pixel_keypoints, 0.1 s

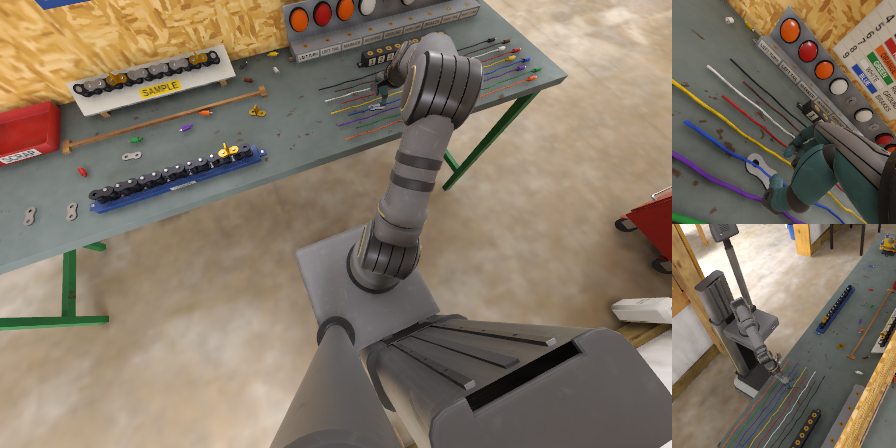R 144 -418 752, 0 37 93, -19 -91 36, 16, tips 14 19 90, 14 59 92, 5 37 62. Base. Camera 578, 0 -36 -93

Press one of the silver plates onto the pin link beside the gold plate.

R547267519542327515538313519t500500500i500500500m500500500
